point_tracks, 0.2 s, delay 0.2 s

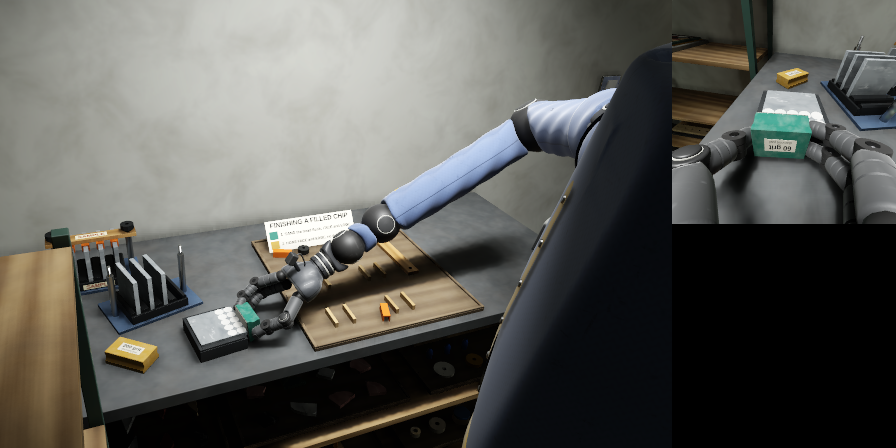R -184 203 1237, -80 57 -19, -49 -44 75, 62, tips 0 -47 176, 15 37 177, -15 37 177. Camera 1654, 5 -88 -46
0: (295.4, 283.7, 1.260)
1: (258.0, 327.4, 1.207)
2: (243.6, 306.1, 1.268)
3: (0.000, -0.047, 0.176)
4: (0.015, 0.037, 0.177)
5: (-0.015, 0.037, 0.177)

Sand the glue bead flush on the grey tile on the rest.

0: (296.1, 284.9, 1.255)
1: (257.2, 326.6, 1.208)
2: (245.4, 309.1, 1.258)
3: (0.000, -0.026, 0.172)
4: (0.015, 0.022, 0.174)
5: (-0.015, 0.022, 0.174)
